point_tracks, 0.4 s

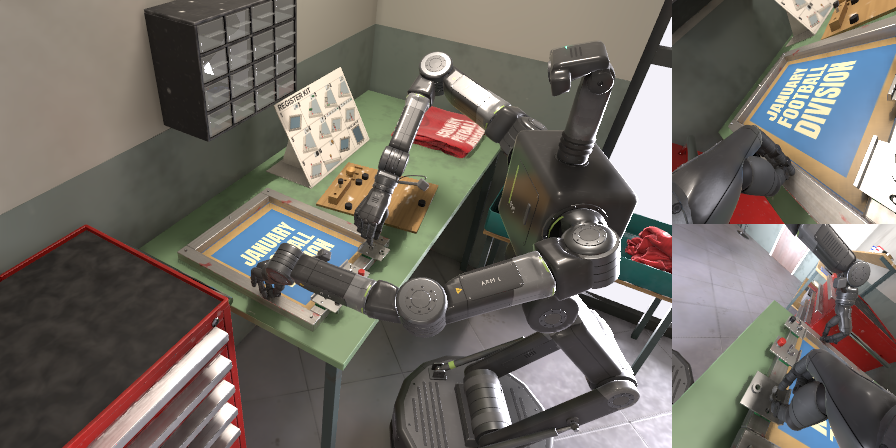R 104 42 1418, -4 79 61, -54 50 -68, 7, tips 15 31 125, 15 63 126, 6 43 74, -10 40 66, -21 39 60. L -152 175 1285, -6 78 62, 46 57 -68, 0, tips 13 -48 121, 21 -45 123, 5 -49 124, -12 -51 122, -28 -88 110. Base. Camera 975, 5 -79 -61
0: (376.3, 203.0, 1.344)
1: (374.6, 235.4, 1.427)
2: (369.9, 240.5, 1.408)
3: (0.015, 0.031, 0.125)
4: (0.015, 0.063, 0.126)
5: (0.006, 0.043, 0.074)
6: (-0.010, 0.040, 0.066)
7: (-0.021, 0.039, 0.060)
10: (274.4, 257.0, 1.211)
11: (276.3, 294.8, 1.278)
12: (273.3, 289.6, 1.292)
13: (0.013, -0.048, 0.121)
14: (0.021, -0.045, 0.123)
15: (0.005, -0.049, 0.124)
16: (-0.012, -0.051, 0.122)
17: (-0.028, -0.088, 0.110)
base: (0.000, 0.000, 0.000)

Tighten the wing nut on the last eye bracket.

0: (375.1, 203.1, 1.343)
1: (371.8, 234.9, 1.427)
2: (370.3, 240.9, 1.407)
3: (0.015, 0.031, 0.124)
4: (0.015, 0.062, 0.126)
7: (-0.021, 0.039, 0.059)
10: (275.2, 262.9, 1.221)
11: (277.8, 300.5, 1.288)
12: (274.7, 295.2, 1.302)
13: (0.021, -0.082, 0.098)
14: (0.019, -0.027, 0.113)
15: (0.005, -0.038, 0.118)
17: (-0.027, -0.087, 0.110)
